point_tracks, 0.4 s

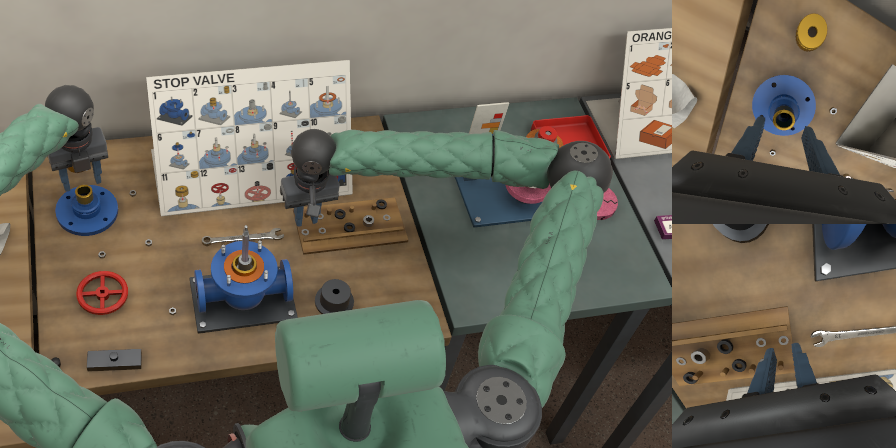R -62 -12 2034, -9 60 79, -95 18 -25, 23. L -516 -89 1975, -10 60 79, 92 -26 31, 52. Base. Camera 2437, 10 -61 -79
0: (309.6, 180.4, 1.939)
1: (315.2, 215.3, 2.039)
2: (295.6, 218.9, 2.028)
10: (74.0, 139.6, 1.880)
11: (98.5, 175.0, 1.986)
12: (63.2, 183.7, 1.964)
base: (0.000, 0.000, 0.000)

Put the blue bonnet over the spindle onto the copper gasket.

0: (309.6, 180.4, 1.939)
1: (315.2, 215.3, 2.039)
2: (295.5, 218.9, 2.028)
10: (74.6, 140.3, 1.883)
11: (99.0, 175.6, 1.989)
12: (63.8, 184.3, 1.967)
